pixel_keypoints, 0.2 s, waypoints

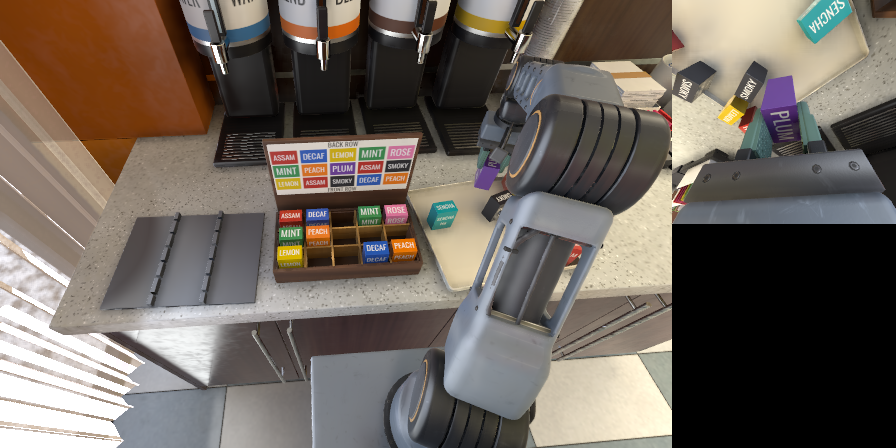R 344 -139 709, 0 60 80, -95 -26 20, 32. Base. Head -4 53. Camera 646, 0 -60 -80

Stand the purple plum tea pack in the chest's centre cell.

R653352463643428465622417470 B500500500
